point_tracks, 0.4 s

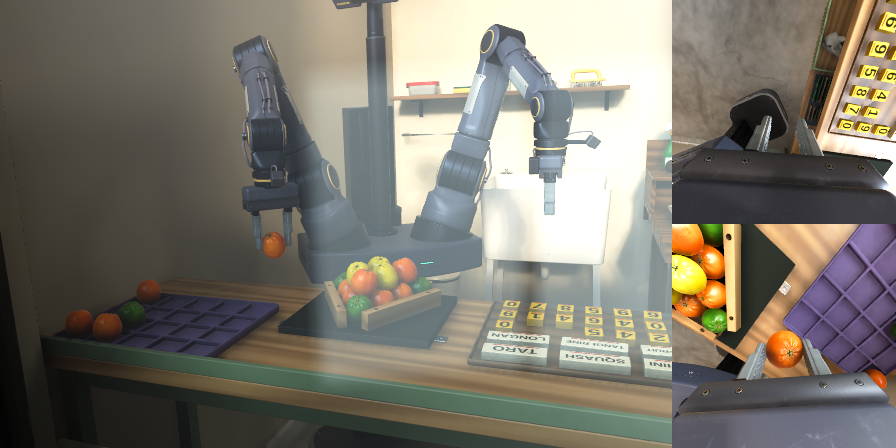R -132 38 1295, 4 98 20, -93 11 -35, 51. L 476 -36 1368, 5 98 20, -30 21 -93, 36. Base. Camera 443, -5 -98 -20
0: (269.0, 184.5, 1.271)
1: (288.7, 238.8, 1.307)
2: (256.3, 243.0, 1.282)
10: (549.5, 153.0, 1.344)
11: (548.6, 209.2, 1.342)
12: (548.0, 204.6, 1.394)
base: (0.000, 0.000, 0.000)

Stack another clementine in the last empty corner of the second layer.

0: (323.4, 179.7, 1.272)
1: (339.7, 233.6, 1.314)
2: (312.7, 238.6, 1.279)
